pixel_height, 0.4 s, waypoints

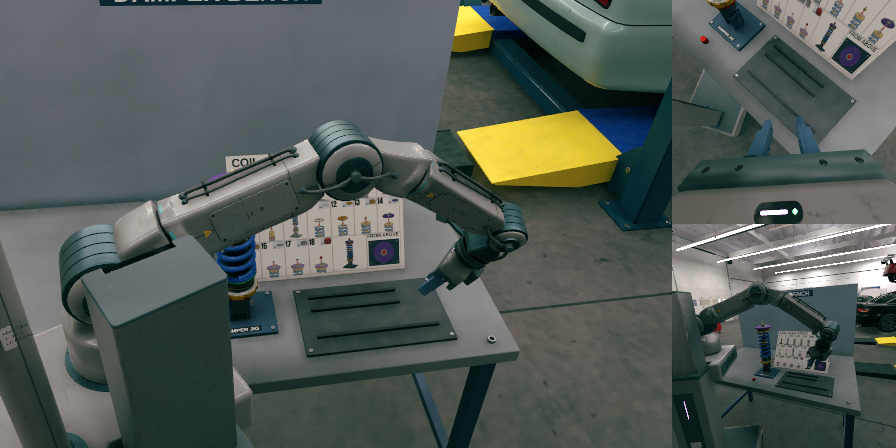R 241 865 929, -44 86 25, 51 1 86, 33. Base. Camera 1053, 4 62 79, 100 -6 0

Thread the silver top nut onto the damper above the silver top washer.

R455297147508554507500 B500500500
